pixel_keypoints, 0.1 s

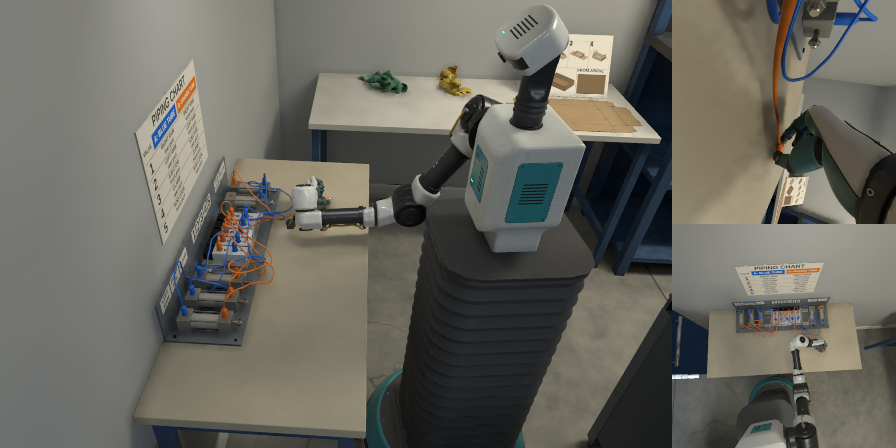R -38 -81 1718, 63 19 75, -59 -50 63, 4, tips 15 34 124, 16 61 126, 6 43 75, -10 40 66, -22 39 60. Base. Camera 1864, 2 -79 -61

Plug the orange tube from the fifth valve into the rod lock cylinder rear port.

R463449500489464502487461498t500504500i501494500m500500501r500500500l500500500 B500500500
